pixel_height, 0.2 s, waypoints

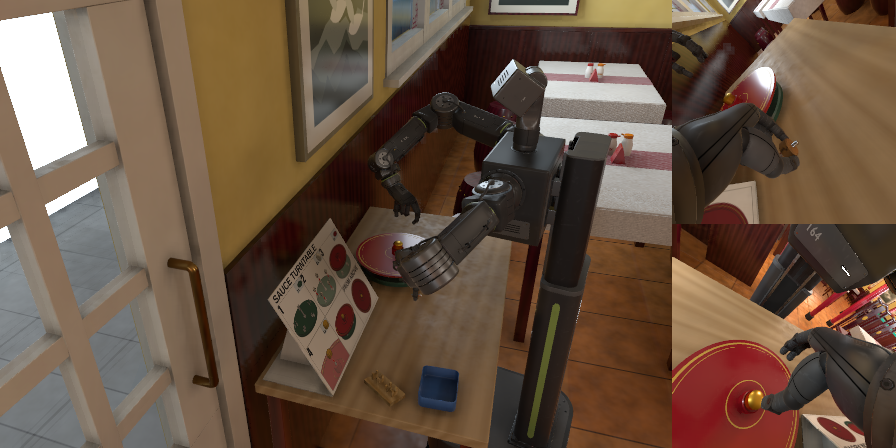R 204 808 1534, 0 100 0, 74 0 -67, 60, tips 12 3 104, 20 76 105, 5 75 105, -8 33 55, -18 33 50. L 211 937 1289, 0 100 0, -26 0 -96, 12, tips 13 -22 104, 13 -56 105, 5 -37 55, -8 -35 49, -18 -34 44. Base. Camera 994, -1 47 88, 100 3 0

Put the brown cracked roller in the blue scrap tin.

R405216186500500500499t500500500i500500500m500500500r500500500l500500499 L419300073500486500488t500493498i500508498m500500500r500500500l500500500 B500500500
